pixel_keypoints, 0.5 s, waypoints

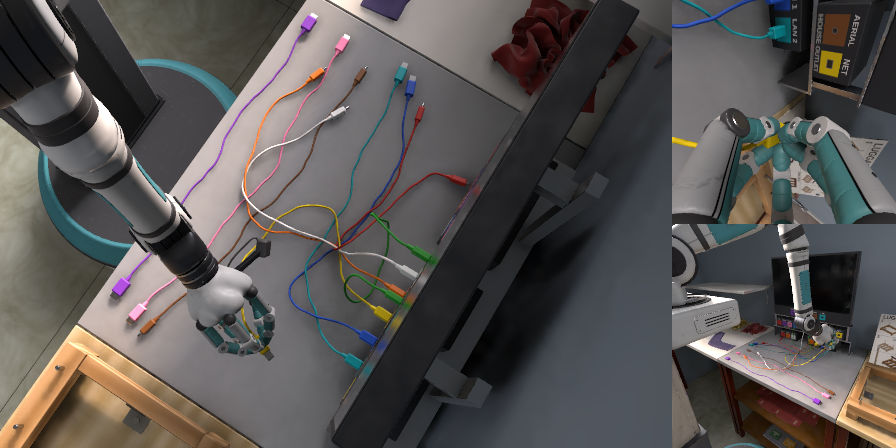R -122 185 1103, 49 74 47, -28 64 -71, 8, tips 0 -20 146, 8 -6 143, 4 5 142, -8 6 143, -19 -1 146. Base. Camera 1274, 1 -22 -98

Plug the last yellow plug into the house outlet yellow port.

R420654512477702507475718512t500514493i488510490m493492493r512491490l520489491 B500500500
